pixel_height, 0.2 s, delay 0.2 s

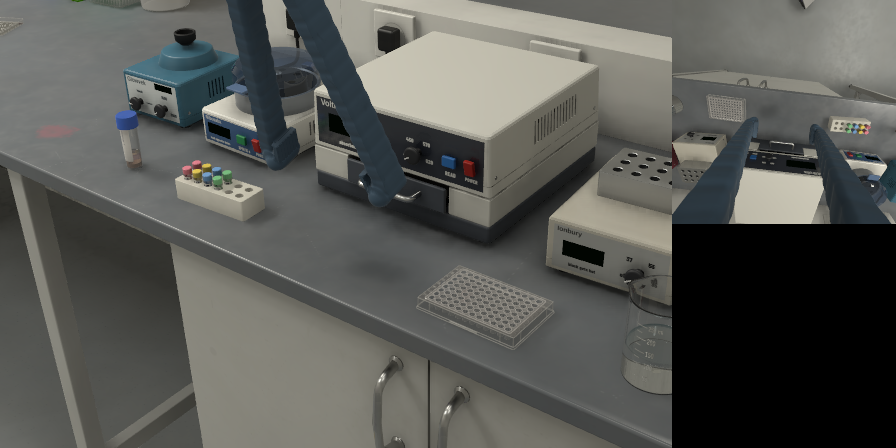R -31 495 987, 20 95 23, -76 1 65, 133. Camera 621, -3 50 86, 100 5 0

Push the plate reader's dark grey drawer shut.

R325157140498500501517
